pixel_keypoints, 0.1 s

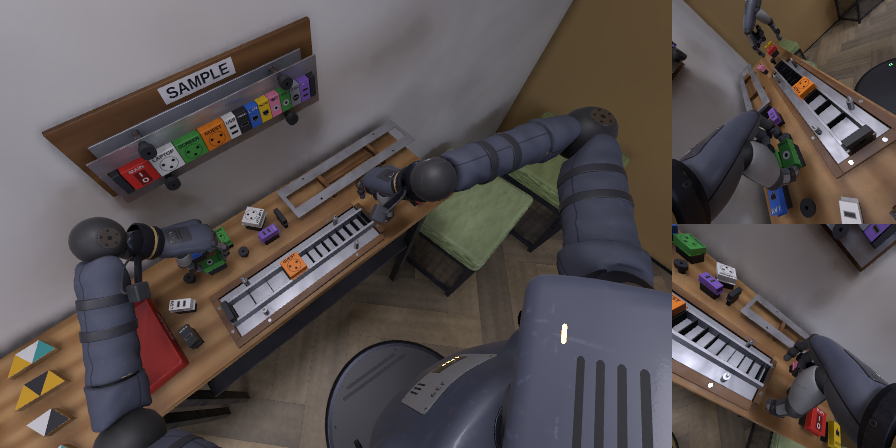R 88 -42 720, 3 48 88, -62 -68 39, 44, tips 15 6 124, 15 87 125, 6 43 74, -10 40 66, -21 40 59. L -268 80 675, 2 48 88, -84 48 -25, 25, tips 15 -19 124, 15 -73 125, 6 -44 69, -10 -40 61, -21 -40 55. Base. Camera 711, -2 -48 -88

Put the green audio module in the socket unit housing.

R569401528571465523550437525t500500500i500500500m500501499r500500500l500500500 L372498479387546483398532482t501480496i502520495m500500498r500500498l500500499 B500500500
